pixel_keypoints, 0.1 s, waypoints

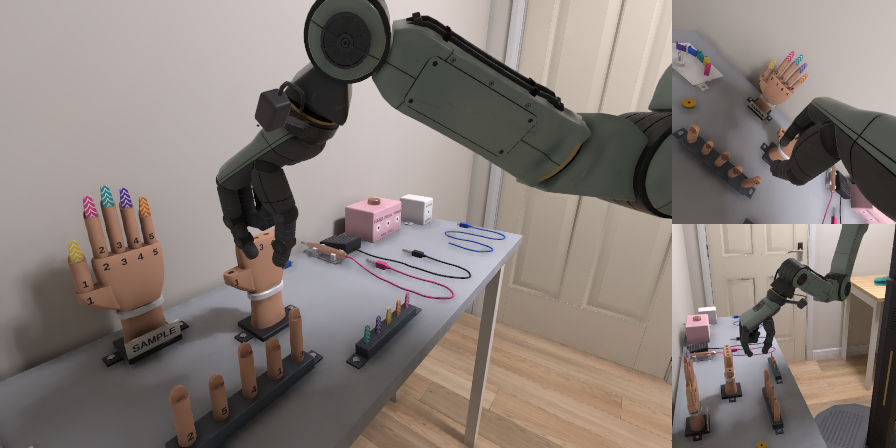R -90 33 428, 5 93 37, -84 -16 51, 15, tips 20 32 149, 21 80 150, 8 52 90, -13 49 80. Base. Camera 349, -2 -95 -32

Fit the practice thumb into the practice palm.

R412443441442589452418579456t500500500i500500500m500500499r500500500
